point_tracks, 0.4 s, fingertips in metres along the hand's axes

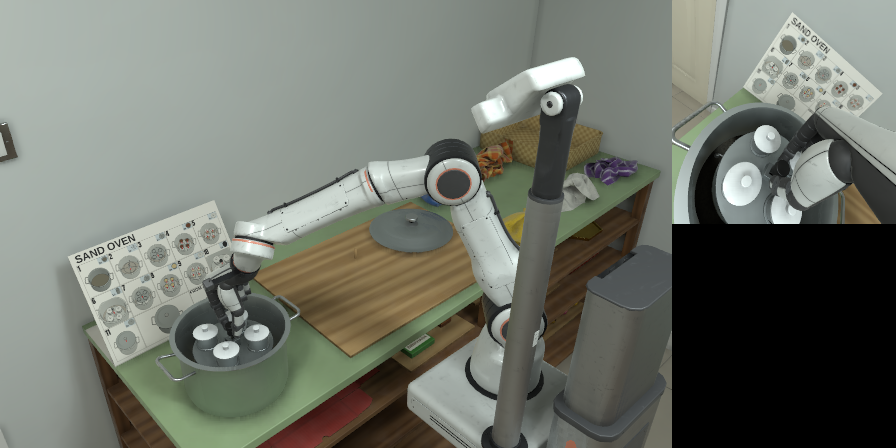R -242 237 1447, 11 90 43, -67 -26 70, 8, tips 22 46 176, 22 87 178, 9 64 89, -14 60 80, -31 59 72. Base. Camera 1110, -2 -86 -51
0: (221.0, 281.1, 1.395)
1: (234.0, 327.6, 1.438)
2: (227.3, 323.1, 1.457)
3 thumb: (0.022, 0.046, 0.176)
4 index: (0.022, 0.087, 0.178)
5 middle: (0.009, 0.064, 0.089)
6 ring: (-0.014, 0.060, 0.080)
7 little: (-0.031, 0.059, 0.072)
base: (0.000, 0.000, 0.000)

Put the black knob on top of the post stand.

0: (221.4, 282.2, 1.397)
1: (233.4, 328.0, 1.442)
2: (228.7, 324.8, 1.456)
3 thumb: (0.023, 0.057, 0.173)
4 index: (0.024, 0.077, 0.175)
6 ring: (-0.015, 0.060, 0.080)
7 little: (-0.030, 0.059, 0.073)
